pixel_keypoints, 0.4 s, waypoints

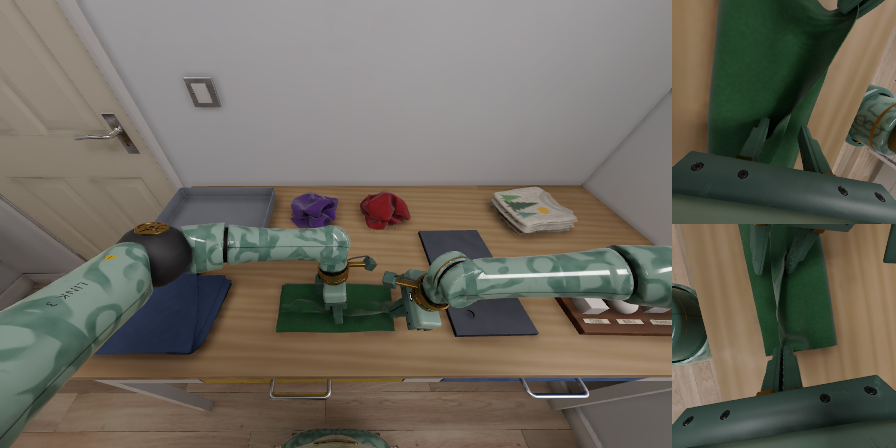R 140 208 550, -30 56 77, -1 -81 58, 2. L 6 218 586, 8 85 52, 0 52 -85, 41. Base. Head 0 46. Camera 599, 0 -70 -72

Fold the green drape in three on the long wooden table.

R588609504558637507557628500 L494584481497649493497621482 B500500500
